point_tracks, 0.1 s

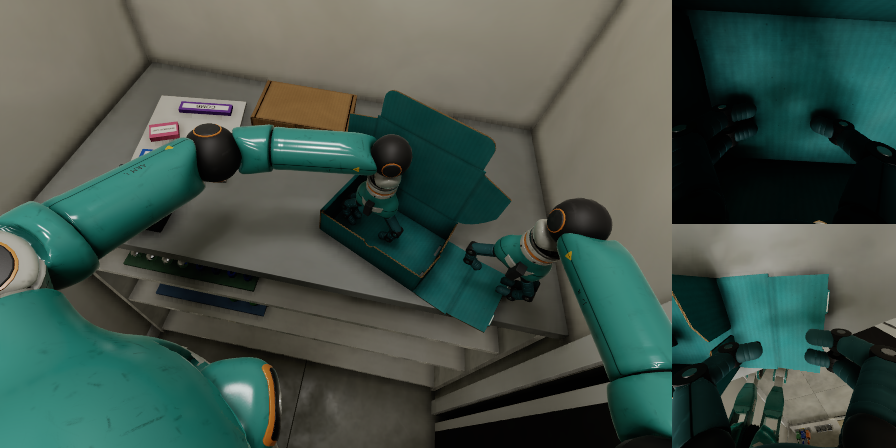R 297 104 680, -14 44 89, 78 60 -17, 42, tips 0 -30 129, 12 29 131, -12 29 131. L 74 9 792, -9 53 84, 80 54 -26, 55, tips 0 36 133, 12 -36 136, -12 -36 136. Base. Camera 667, 7 -55 -83
0: (524.8, 253.8, 0.574)
1: (473.0, 266.2, 0.686)
2: (500.1, 286.1, 0.675)
3: (0.000, -0.030, 0.129)
4: (0.012, 0.029, 0.131)
5: (-0.012, 0.029, 0.131)
10: (377.4, 195.2, 0.691)
11: (381.1, 235.9, 0.782)
12: (354.1, 218.1, 0.802)
13: (0.000, 0.036, 0.133)
14: (0.012, -0.036, 0.136)
15: (-0.012, -0.036, 0.136)
base: (0.000, 0.000, 0.000)

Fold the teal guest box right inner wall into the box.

0: (536.1, 272.8, 0.579)
1: (481.8, 278.3, 0.692)
2: (508.7, 298.8, 0.683)
3: (0.000, -0.031, 0.129)
4: (0.012, 0.030, 0.131)
5: (-0.012, 0.030, 0.130)
10: (375.7, 200.2, 0.706)
11: (378.7, 239.7, 0.797)
12: (352.0, 221.6, 0.816)
13: (0.000, 0.039, 0.136)
14: (0.012, -0.035, 0.137)
15: (-0.012, -0.033, 0.138)
